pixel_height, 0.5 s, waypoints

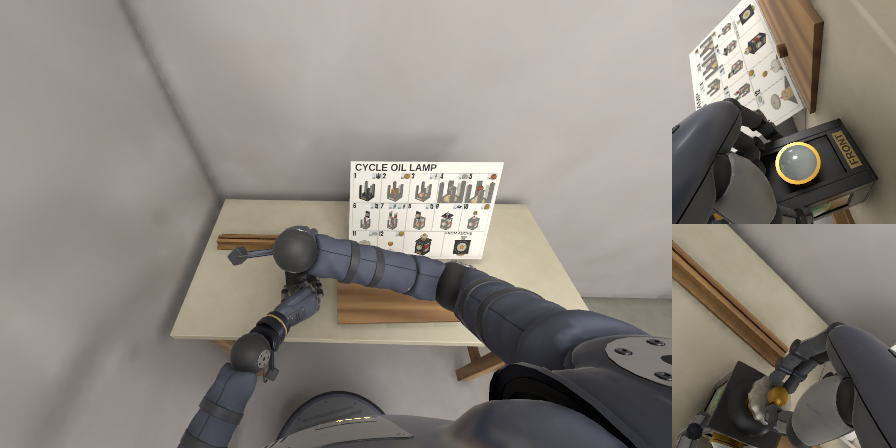R -95 550 334, 0 100 0, -14 0 99, 18, tips 14 30 124, 24 63 125, 6 63 125, -9 40 62, -21 39 56. L -89 635 301, -17 45 88, -98 0 -19, 44, tips 14 -7 124, 14 -89 126, 6 -45 63, -10 -43 56, -22 -41 51. Camera 708, 0 78 63, 100 0 0

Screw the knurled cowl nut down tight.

R297257159501415501494t501503501i500497501m500497501r499500503l500500503 L301286073500500500486t502479498i503522499m500500500r500500500l500500500
